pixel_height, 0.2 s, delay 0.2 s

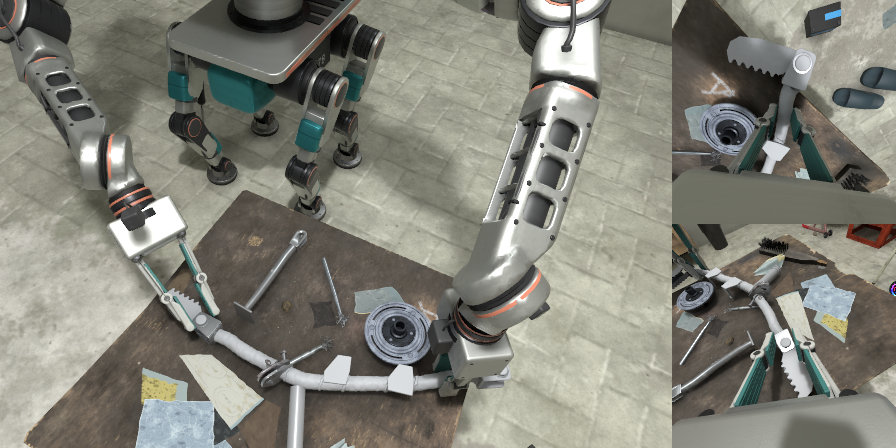R -190 693 359, 50 61 -62, -77 0 -63, 30. L 190 711 269, -1 100 0, 12 0 -99, 25. Camera 750, 3 79 61, 100 -4 0

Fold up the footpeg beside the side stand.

R184298072503502502470 L445374039500500500475
